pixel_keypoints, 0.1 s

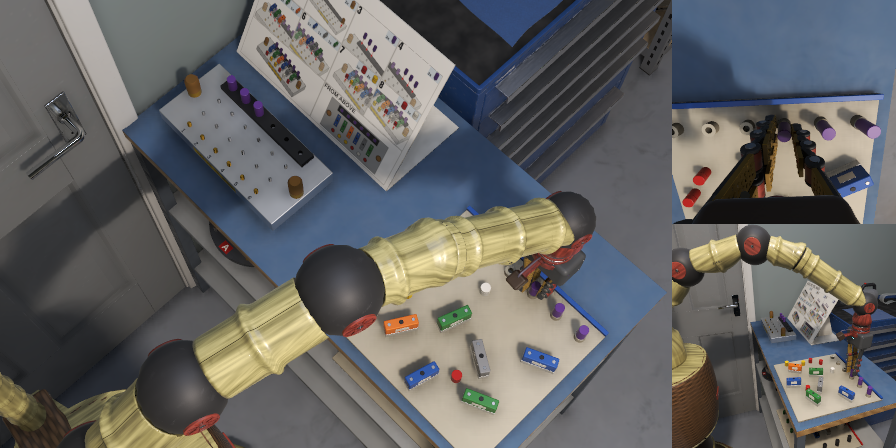R 342 104 1695, 3 39 92, 68 67 -31, 19. Camera 1658, -3 -40 -92

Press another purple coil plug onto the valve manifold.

R710552500694583498703595501
